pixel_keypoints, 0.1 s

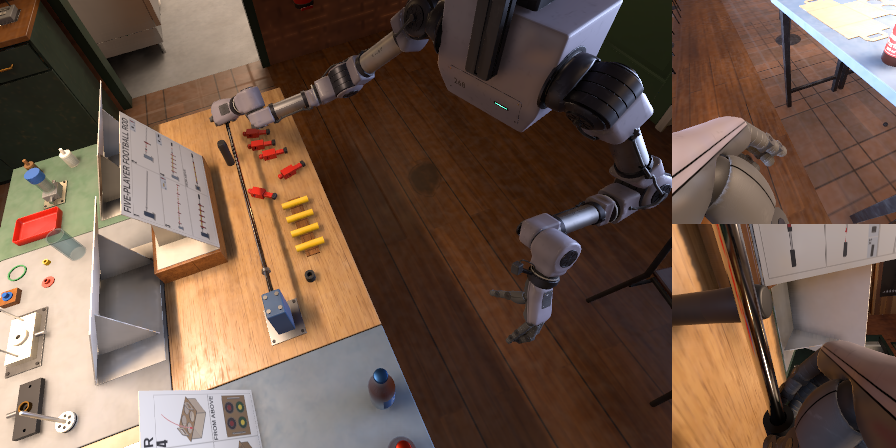R -412 -390 1432, -20 -14 97, -94 31 -15, 24, tips 15 27 124, 22 65 126, 5 67 125, -12 43 56, -28 40 51. L 418 229 954, -39 38 84, -29 -91 28, 96, tips 15 12 123, 26 -105 124, 5 -106 125, -16 -106 122, -40 -102 103. Base. Camera 1873, -11 -56 -82

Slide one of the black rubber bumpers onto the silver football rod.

R387337500393342499386345501t500500500i500500500r500500500l500500499 Lt500500500i500500500m500500500 B500500500
